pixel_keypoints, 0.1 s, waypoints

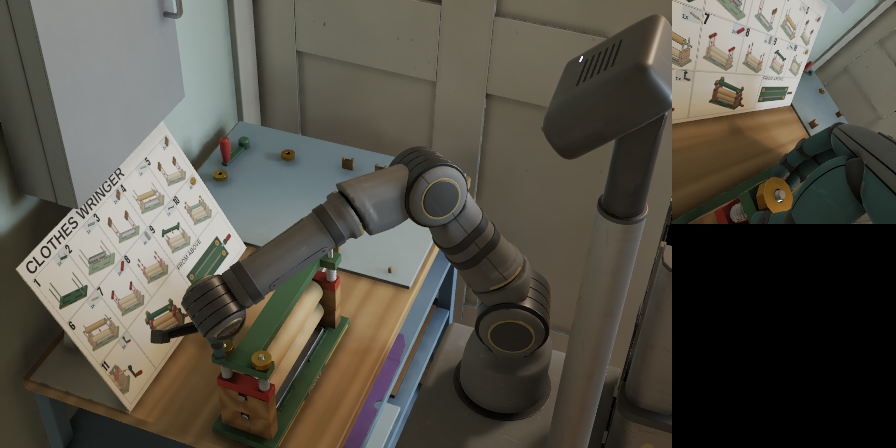R -165 177 1431, 1 76 65, -1 -65 76, 29, tips 13 18 104, 18 59 105, 3 58 105. Base. Camera 1249, -1 -76 -65

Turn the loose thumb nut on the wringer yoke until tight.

R379592499401693503372666496t500497500i500505500m500505500 B500501500
